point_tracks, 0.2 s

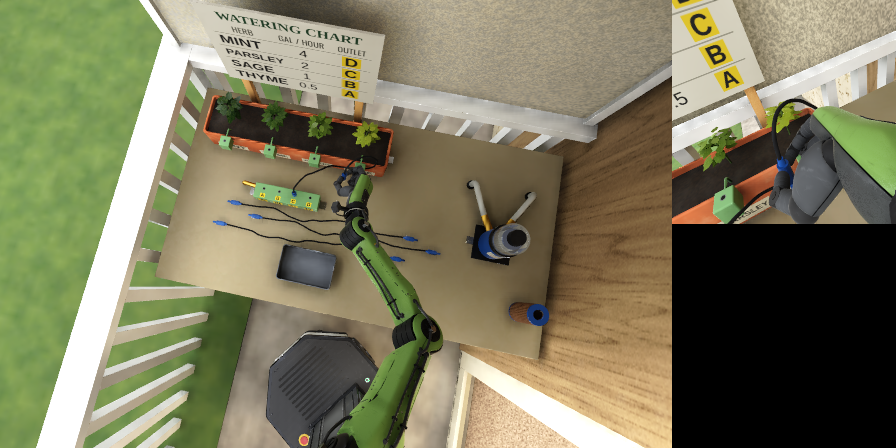R 20 -141 1118, -52 -45 72, 74 -66 12, 2, tips 19 34 106, 18 58 107, 7 45 62, -10 43 55. Base. Camera 1234, -1 -16 -99
0: (366.1, 190.3, 1.031)
1: (339.0, 176.6, 1.116)
2: (344.7, 171.6, 1.119)
3: (0.019, 0.034, 0.106)
4: (0.018, 0.058, 0.107)
5: (0.007, 0.045, 0.062)
6: (-0.010, 0.043, 0.055)
base: (0.000, 0.000, 0.000)

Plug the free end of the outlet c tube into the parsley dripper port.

0: (361.3, 179.0, 1.037)
1: (332.2, 164.9, 1.114)
2: (337.0, 160.1, 1.116)
3: (0.020, 0.050, 0.097)
4: (0.022, 0.042, 0.097)
5: (0.007, 0.045, 0.063)
6: (-0.010, 0.042, 0.056)
